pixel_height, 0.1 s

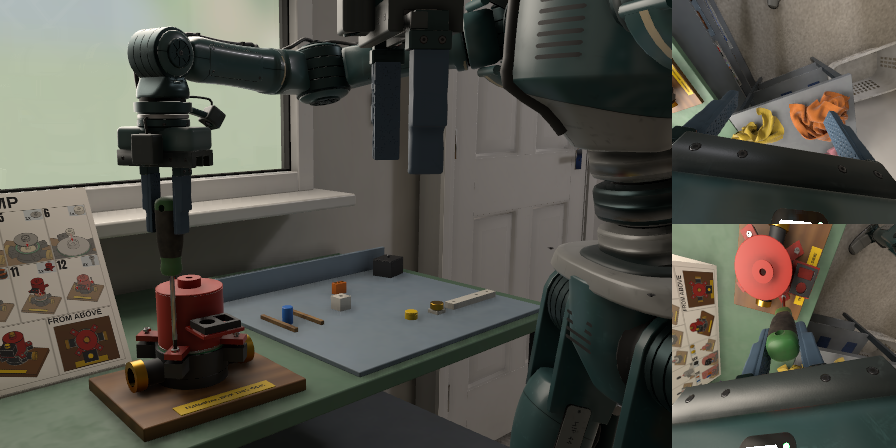R -214 142 829, 0 100 -1, 93 0 -38, 31. L 47 28 466, 0 100 0, 13 0 -99, 110. Base. Camera 393, 0 17 99, 100 0 0

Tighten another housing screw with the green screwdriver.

R167223249500515500491 L402148365 B500500500
